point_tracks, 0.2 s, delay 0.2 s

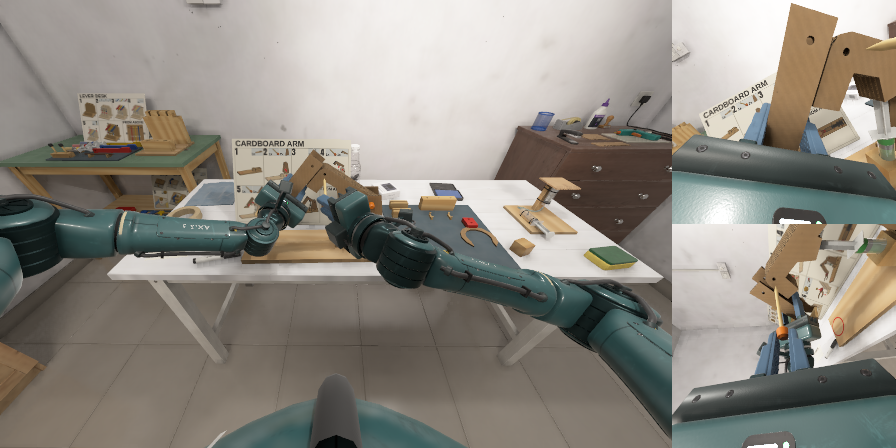R -21 -38 448, -53 -40 74, 26 76 60, 14. L -107 -107 600, 21 -64 74, 76 58 29, 37. Base. Head 0 38. Camera 514, 0 -79 -62
0: (362.0, 229.4, 0.359)
1: (322.1, 197.0, 0.438)
2: (327.0, 210.9, 0.459)
10: (276.9, 209.8, 0.511)
11: (303.5, 189.7, 0.608)
12: (286.0, 176.2, 0.591)
base: (0.000, 0.000, 0.000)
head: (0.001, 0.664)

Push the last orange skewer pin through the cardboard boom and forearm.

0: (361.9, 229.3, 0.359)
1: (323.1, 200.0, 0.442)
2: (326.0, 208.0, 0.454)
10: (280.9, 213.8, 0.510)
11: (298.6, 186.4, 0.599)
12: (292.3, 182.0, 0.592)
